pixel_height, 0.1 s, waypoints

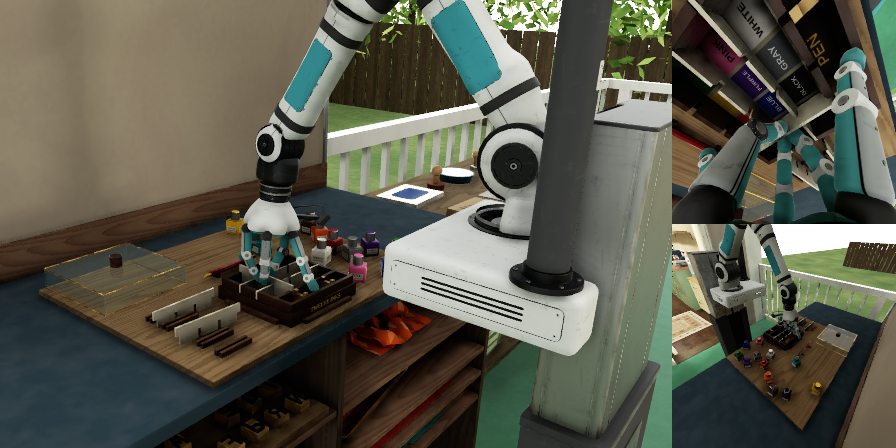R -115 493 1152, -9 99 -6, -63 -11 -77, 2, tips 0 -6 146, 95 -31 143, 6 8 149, -6 9 148, -99 -32 141. Base. Camera 560, 1 32 95, 100 -4 0

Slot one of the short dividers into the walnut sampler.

R266276060498500502498t500510494i505498496m492490493r509491493l499500499 B500500500
